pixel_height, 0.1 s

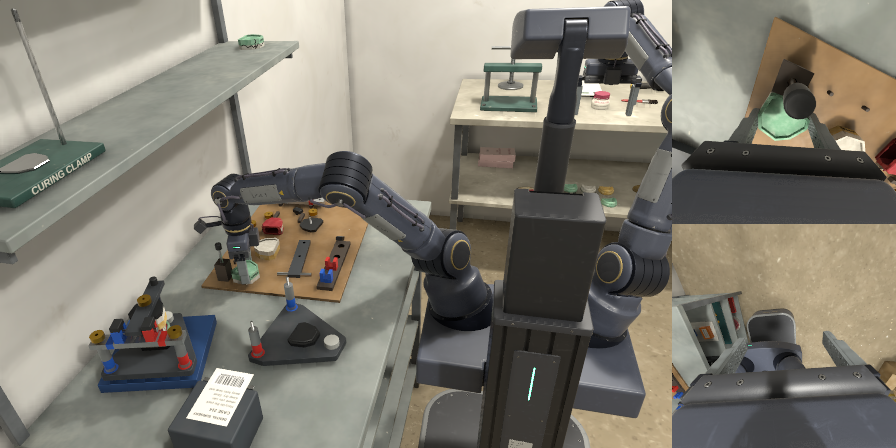R 632 487 1248, 0 100 0, 96 0 -27, 110. L -283 768 1047, 0 100 0, -6 0 100, 67. Base. Camera 799, -4 53 85, 100 7 0

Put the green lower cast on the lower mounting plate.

R601109311500500500500 L245267035500500500494 B500500500
